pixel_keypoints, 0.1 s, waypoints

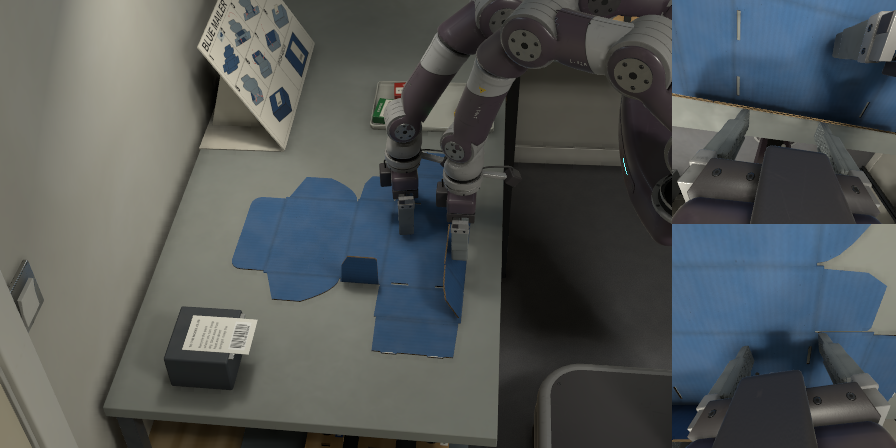R 136 -27 1924, 6 73 68, -2 -68 73, 94. L 232 18 1795, 7 72 69, 16 -69 71, 94. Base. Camera 1321, -7 -73 -68

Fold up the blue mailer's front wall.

R568416505572516504567455506 L613451510613492509610555509 B499500500
